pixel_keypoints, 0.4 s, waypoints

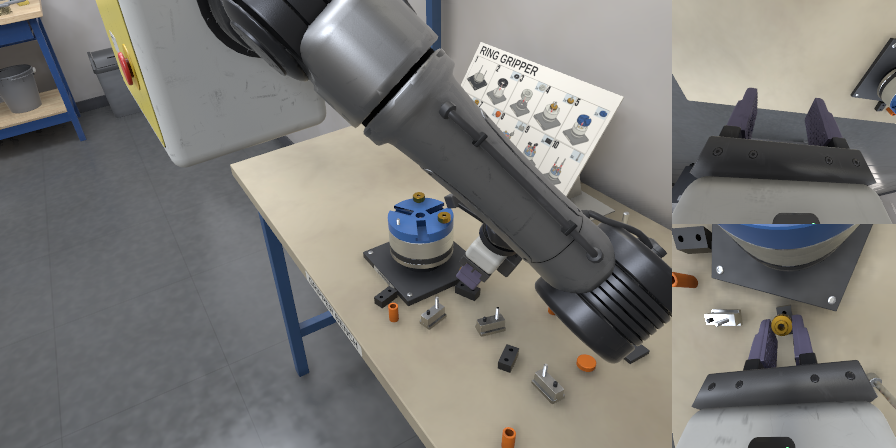R 239 86 951, -22 61 76, 64 -50 58, 22. L 16 -272 1195, 12 81 58, 41 49 -77, 60. Base. Camera 698, -11 -81 -58

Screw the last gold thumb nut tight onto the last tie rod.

R660502485631575490637565477 L500233500 B500500500
